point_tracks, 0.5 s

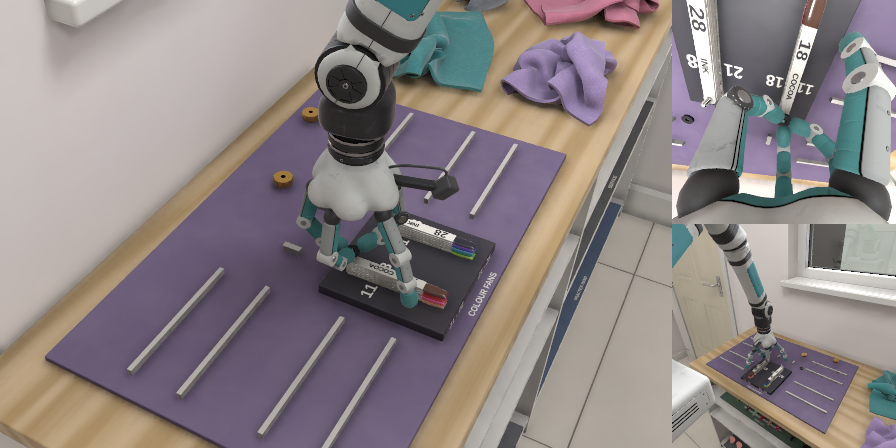R 20 33 951, -1 74 67, -93 25 -28, 12, tips 0 -13 132, 90 -29 145, 9 11 133, -9 11 132, -88 -29 145. Base. Camera 713, 1 -74 -67
0: (354.3, 170.5, 0.871)
1: (364.7, 247.6, 0.956)
2: (339.5, 254.6, 0.947)
3: (0.000, -0.013, 0.132)
4: (0.090, -0.029, 0.145)
5: (0.009, 0.011, 0.133)
6: (-0.009, 0.011, 0.132)
7: (-0.088, -0.029, 0.145)
base: (0.000, 0.000, 0.000)

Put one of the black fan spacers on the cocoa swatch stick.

0: (354.0, 176.4, 0.876)
1: (359.6, 253.9, 0.959)
2: (344.0, 258.2, 0.954)
3: (0.000, -0.011, 0.130)
4: (0.089, -0.029, 0.145)
5: (0.007, 0.008, 0.130)
6: (-0.007, 0.010, 0.130)
7: (-0.089, -0.029, 0.145)
